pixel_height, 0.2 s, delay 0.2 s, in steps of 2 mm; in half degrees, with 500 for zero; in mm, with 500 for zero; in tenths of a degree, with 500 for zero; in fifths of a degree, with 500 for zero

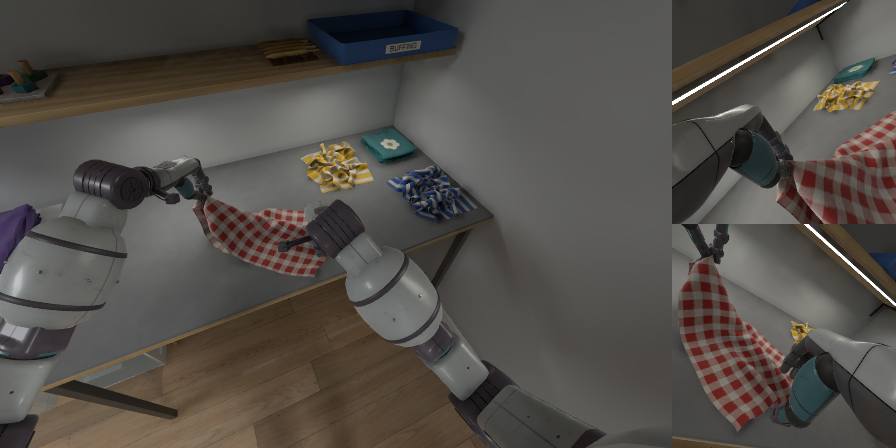R -50 572 447, -3 99 13, -18 -13 97, 56, tips 22 20 154, 30 96 154, 5 96 155. L -373 504 559, 6 95 30, -14 30 -94, 0, tips 20 -47 153, 30 -65 156, 6 -62 152. Base. Head -6 49. Camera 1493, 0 75 66, 100 0 0

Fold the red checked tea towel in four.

R312244444492504498499t500500500i500500500m500500500 L208194483498500501500t506463483i498530486m501506497
